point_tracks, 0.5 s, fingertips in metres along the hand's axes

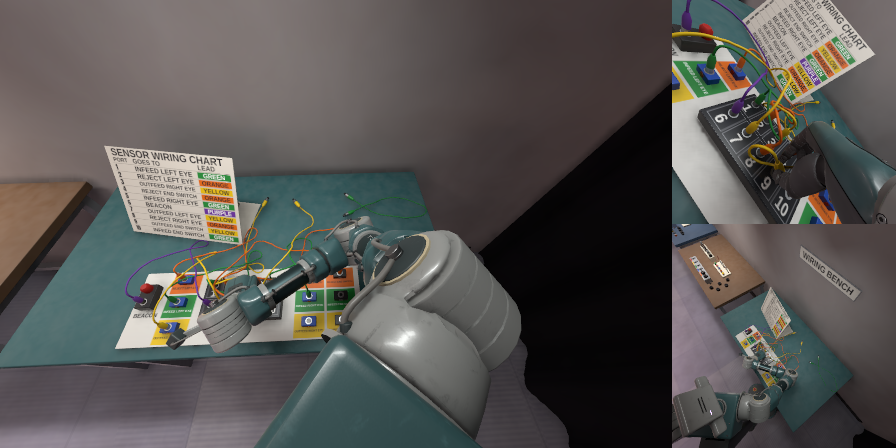R -241 212 622, 6 55 84, -39 -76 52, 2, tips 15 35 124, 16 58 125, 7 45 63, -10 42 57, -22 42 51. Base. Head -53 55. Camera 705, 0 -57 -82
0: (227.2, 286.3, 0.521)
1: (248.1, 303.7, 0.616)
2: (246.6, 296.3, 0.627)
3 thumb: (0.015, 0.035, 0.124)
4 index: (0.016, 0.058, 0.125)
5 middle: (0.007, 0.045, 0.063)
6 ring: (-0.010, 0.042, 0.057)
7 little: (-0.022, 0.042, 0.051)
base: (0.000, 0.000, 0.000)
head: (-0.919, 0.957)

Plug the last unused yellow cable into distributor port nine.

0: (242.5, 279.7, 0.522)
1: (247.9, 301.1, 0.609)
2: (247.3, 293.9, 0.620)
3 thumb: (0.019, 0.061, 0.113)
4 index: (0.021, 0.033, 0.114)
6 ring: (-0.011, 0.042, 0.056)
7 little: (-0.021, 0.041, 0.052)
head: (-0.919, 0.955)
